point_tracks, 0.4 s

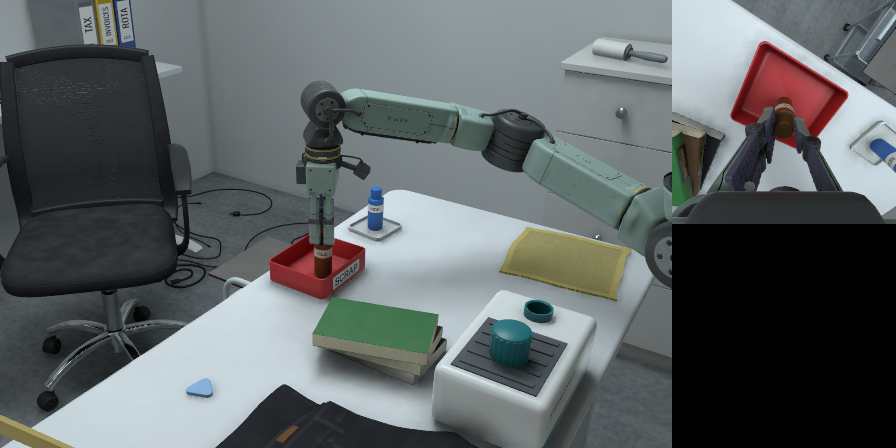R -24 13 1309, -1 90 45, 9 -44 89, 22. Base. Camera 694, 1 -90 -45
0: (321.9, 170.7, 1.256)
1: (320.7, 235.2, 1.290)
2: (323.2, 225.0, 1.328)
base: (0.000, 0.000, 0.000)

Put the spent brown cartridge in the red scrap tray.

0: (322.0, 170.7, 1.256)
1: (320.3, 237.2, 1.283)
2: (323.7, 223.1, 1.335)
